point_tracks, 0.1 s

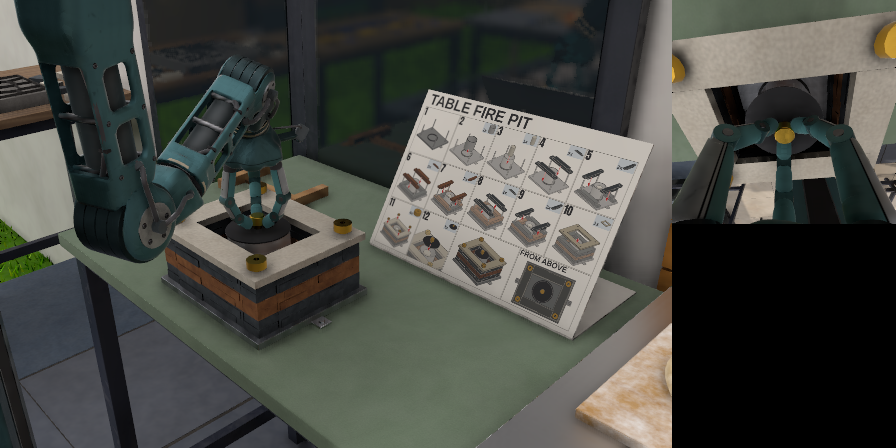R -125 -12 1107, 2 90 44, 12 43 -89, 19, tips 0 -17 152, 16 9 152, -15 9 152. Base. Camera 603, -2 -90 -44
0: (250.5, 143.8, 1.055)
1: (255.7, 210.6, 1.125)
2: (256.1, 220.8, 1.090)
3: (0.000, -0.017, 0.152)
4: (0.016, 0.009, 0.152)
5: (-0.015, 0.009, 0.152)
base: (0.000, 0.000, 0.000)

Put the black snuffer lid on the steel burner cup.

0: (250.5, 143.4, 1.055)
1: (255.7, 209.8, 1.126)
2: (256.1, 220.9, 1.088)
3: (0.000, -0.020, 0.151)
4: (0.017, 0.011, 0.152)
5: (-0.017, 0.010, 0.151)
